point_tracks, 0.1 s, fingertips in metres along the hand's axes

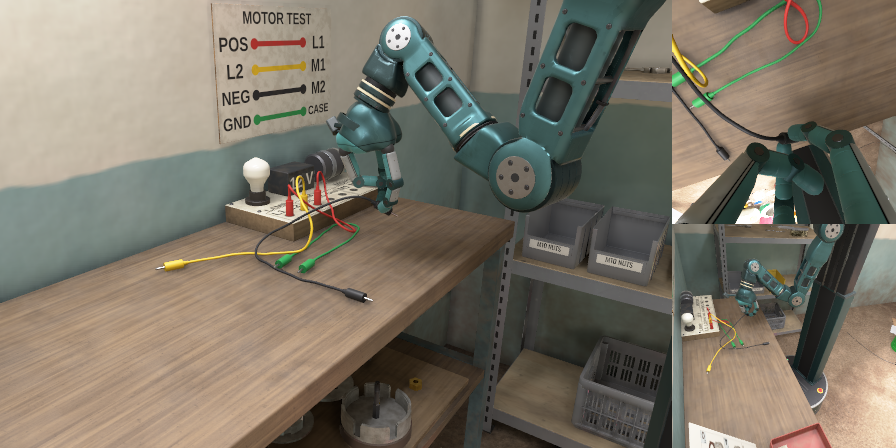R 66 -32 873, 15 93 34, 98 -17 4, 21, tips 0 30 105, 12 7 150, -11 6 149. Base. Camera 359, 1 -94 -34
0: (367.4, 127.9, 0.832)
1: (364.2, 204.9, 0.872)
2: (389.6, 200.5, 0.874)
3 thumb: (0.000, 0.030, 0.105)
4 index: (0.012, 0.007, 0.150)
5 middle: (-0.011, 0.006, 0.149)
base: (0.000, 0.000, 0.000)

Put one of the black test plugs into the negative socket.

0: (382.4, 118.9, 0.850)
1: (373.1, 193.8, 0.889)
2: (389.4, 193.5, 0.890)
3 thumb: (0.000, 0.029, 0.106)
4 index: (-0.005, -0.004, 0.137)
5 middle: (0.007, -0.004, 0.137)
